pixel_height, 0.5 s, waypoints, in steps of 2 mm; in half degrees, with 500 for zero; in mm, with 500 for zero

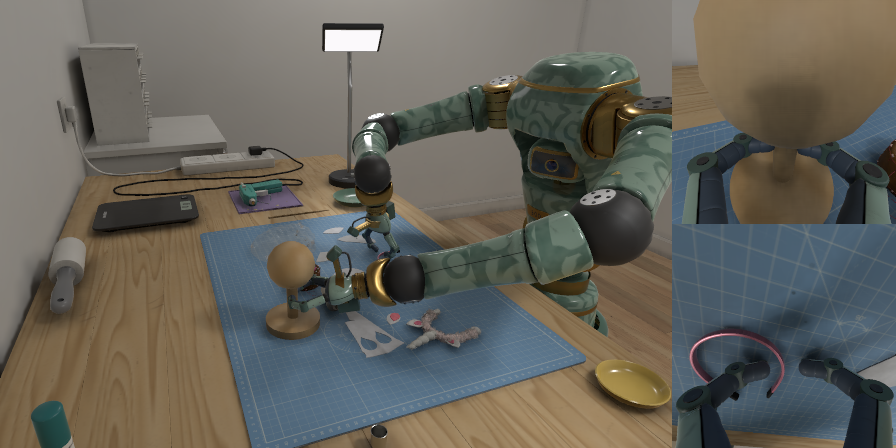R 90 408 809, 15 98 12, -64 0 77, 17, tips 0 -14 84, 0 14 84. L -68 359 582, -97 21 9, 9 0 100, 11, tips 0 12 84, 0 -10 85. Camera 1160, 0 39 92, 100 0 0

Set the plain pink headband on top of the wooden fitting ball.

R381255376500497500490t500504500i500495500 L287295401500500500489t500486489i500522481
